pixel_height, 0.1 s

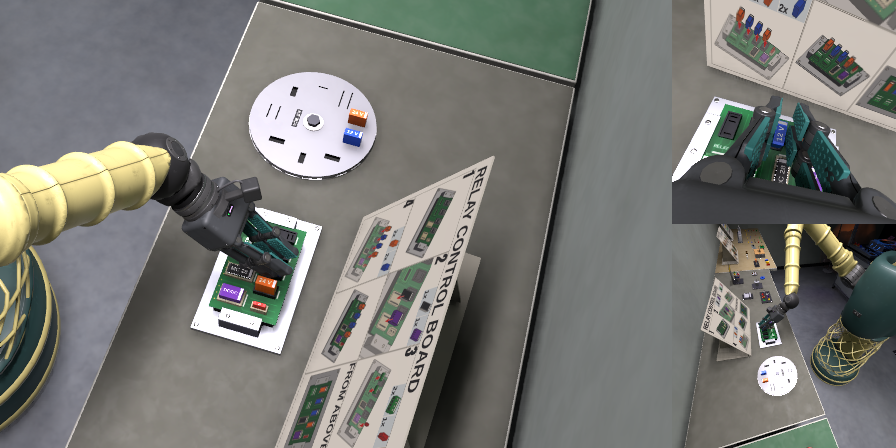R 17 1217 626, 70 69 -20, -27 0 -96, 17. Camera 1296, 7 87 49, 100 -8 0

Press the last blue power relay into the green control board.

R274255089500500500510
